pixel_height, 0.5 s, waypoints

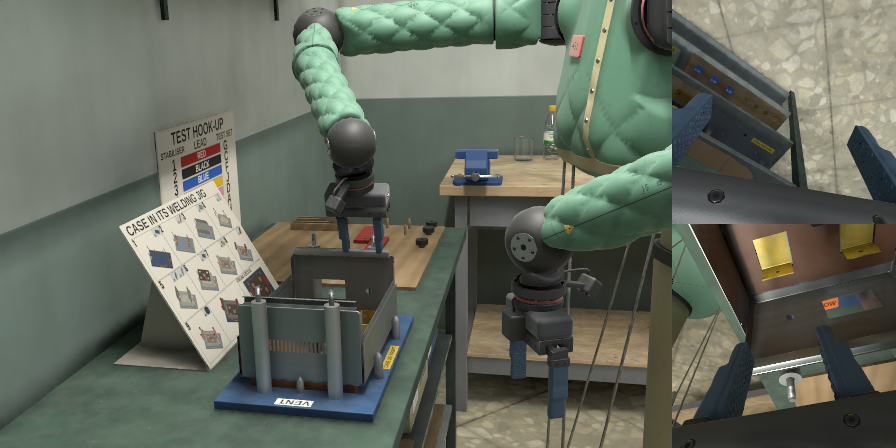R 34 389 1382, 7 96 28, -97 0 25, 52. L 253 481 961, 0 100 0, 18 0 -98, 110. Base. Camera 583, -1 24 97, 100 4 0

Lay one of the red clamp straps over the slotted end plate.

R363210237497553502503 L535386102500500500500 B500500500
